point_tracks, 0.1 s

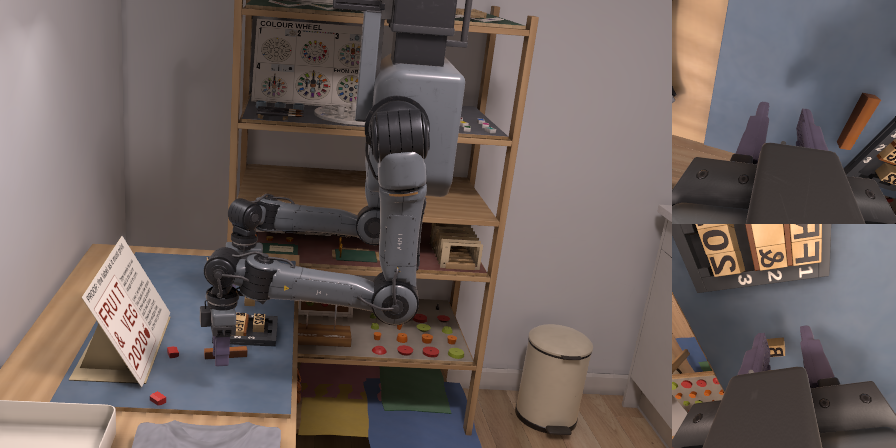R -247 170 1984, -7 94 33, -99 -3 -12, 37. L -251 286 1630, -8 94 33, -25 -34 91, 34. Base. Camera 920, 8 -94 -33
0: (243.2, 245.1, 1.944)
1: (252.5, 287.5, 1.987)
2: (230.9, 287.0, 1.980)
10: (221.3, 304.5, 1.590)
11: (218.4, 348.0, 1.655)
12: (221.2, 360.5, 1.606)
base: (0.000, 0.000, 0.000)

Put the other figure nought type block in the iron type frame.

0: (236.9, 236.9, 1.993)
1: (246.2, 278.4, 2.037)
2: (225.1, 278.1, 2.028)
10: (221.3, 304.4, 1.590)
11: (218.5, 348.0, 1.655)
12: (221.2, 360.5, 1.606)
